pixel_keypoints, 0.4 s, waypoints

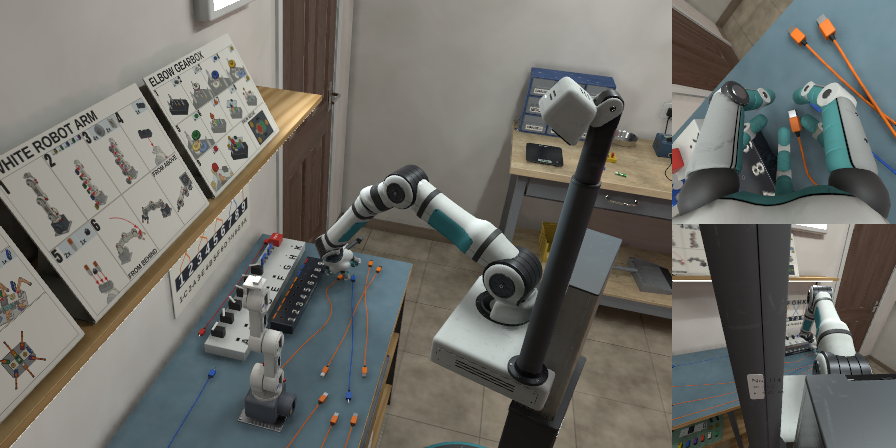R 29 146 2090, 22 29 93, -30 93 -22, 46, tips 0 -31 147, 29 -9 147, 18 25 147, -18 25 146, -30 -9 146. Base. Camera 1289, 5 -85 -53

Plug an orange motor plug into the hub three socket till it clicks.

R497553505508553504502578504t500501500i500500500m499499500r501499500l501500501 B500500500
